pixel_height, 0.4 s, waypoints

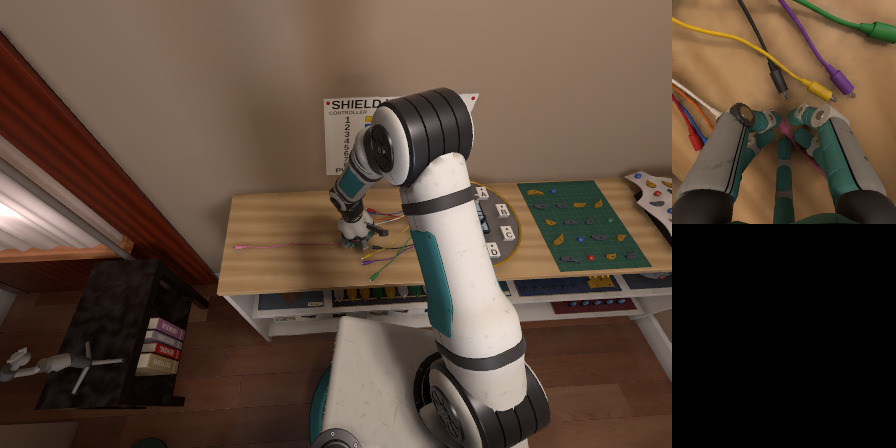R 80 846 473, 21 98 2, -98 21 -6, 25, tips 0 -19 145, 20 -7 147, 12 17 147, -12 17 146, -20 -7 146. Base. Camera 864, 0 85 53, 100 0 0

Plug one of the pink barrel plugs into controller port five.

R362239016500500500478t500502499i492502496m496494497r504495498l506502498 B500500500
